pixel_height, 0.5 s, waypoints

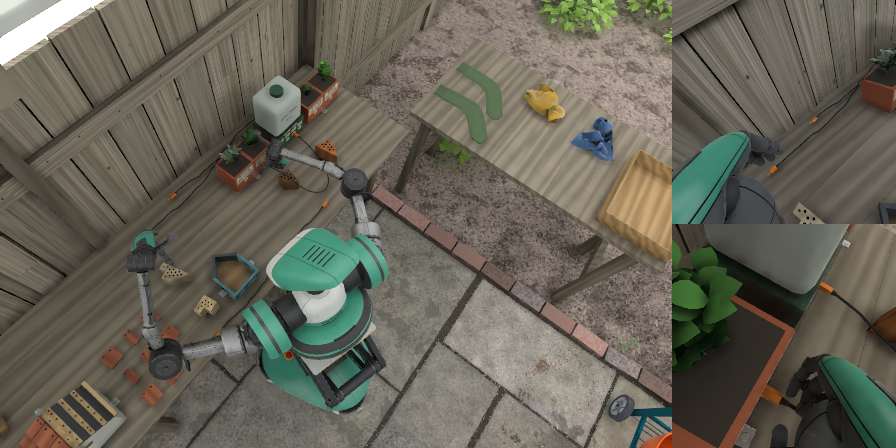R -163 1631 1011, -43 88 -19, 52 42 74, 18, tips 17 25 106, 17 72 107, 6 44 74, -10 41 64, -21 39 58. L -456 1371 530, 19 97 13, 59 -1 -81, 96, tips 15 12 123, 21 -106 124, 4 -106 125, -13 -107 122, -28 -104 102. Base. Camera 1678, 7 91 42, 100 -8 0

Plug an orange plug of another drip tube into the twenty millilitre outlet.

R281164151500499499499t500499500i500497500m500499501r500499502l500500502 L161247307
